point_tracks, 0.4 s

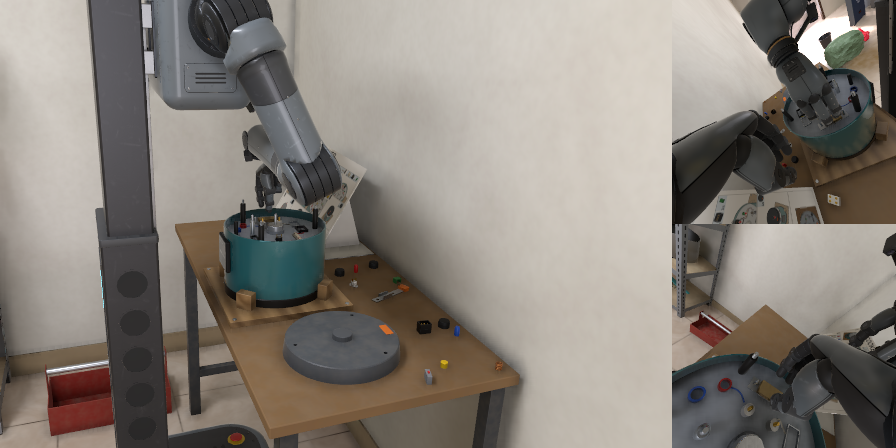R -177 -51 1566, -4 94 33, -35 -32 88, 24, tips 17 26 124, 25 67 125, 6 67 124, -13 40 66. L -124 -153 1671, -4 94 33, -52 -30 80, 17, tips 17 -30 123, 25 -64 124, 6 -63 124, -13 -40 66. Base. Camera 682, 5 -94 -33
0: (265.9, 156.9, 1.527)
1: (267.9, 205.5, 1.547)
2: (263.5, 200.4, 1.586)
3: (0.017, 0.026, 0.124)
4: (0.025, 0.067, 0.125)
5: (0.006, 0.067, 0.124)
6: (-0.013, 0.040, 0.066)
10: (290.0, 122.6, 1.631)
11: (286.1, 165.1, 1.685)
12: (292.5, 168.2, 1.656)
13: (0.017, -0.030, 0.123)
14: (0.025, -0.064, 0.124)
15: (0.006, -0.063, 0.124)
16: (-0.013, -0.040, 0.066)
base: (0.000, 0.000, 0.000)

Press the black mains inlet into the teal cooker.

0: (275.6, 150.5, 1.504)
1: (277.1, 200.7, 1.518)
2: (273.4, 194.1, 1.569)
3: (0.017, 0.020, 0.124)
4: (0.026, 0.073, 0.125)
5: (0.006, 0.074, 0.124)
6: (-0.013, 0.041, 0.066)
